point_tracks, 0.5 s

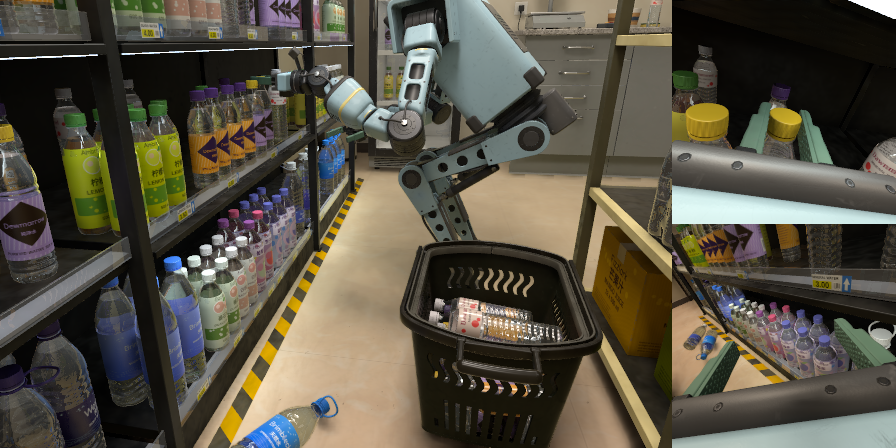R 12 -323 1759, -78 39 -49, -60 -28 75, 110. L -237 -439 1447, -94 -14 32, 35 -35 87, 31. Base. Camera 843, -2 -93 -35
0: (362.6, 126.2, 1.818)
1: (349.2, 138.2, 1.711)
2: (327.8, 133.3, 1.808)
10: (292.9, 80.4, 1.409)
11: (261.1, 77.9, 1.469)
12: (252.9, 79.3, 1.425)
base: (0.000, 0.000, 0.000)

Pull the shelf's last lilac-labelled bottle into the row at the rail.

0: (362.7, 126.1, 1.818)
1: (349.2, 138.2, 1.711)
2: (327.8, 133.2, 1.808)
10: (293.1, 80.8, 1.409)
11: (258.7, 78.8, 1.455)
12: (255.5, 79.3, 1.438)
